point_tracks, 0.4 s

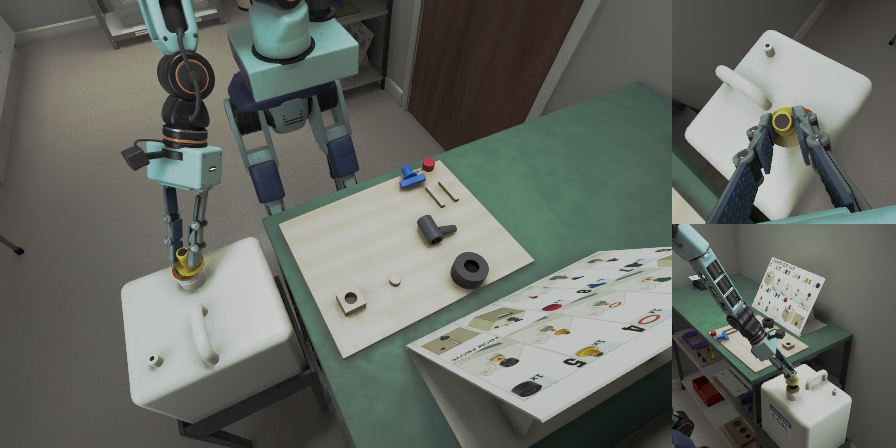R -258 47 604, -14 94 32, -96 -21 20, 24. Base. Camera 597, -3 -58 -81
0: (184.4, 182.3, 0.565)
1: (195.3, 253.5, 0.600)
2: (173.1, 247.7, 0.608)
base: (0.000, 0.000, 0.000)

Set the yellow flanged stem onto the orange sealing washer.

0: (175.5, 184.4, 0.571)
1: (180.8, 253.2, 0.608)
2: (170.8, 250.6, 0.612)
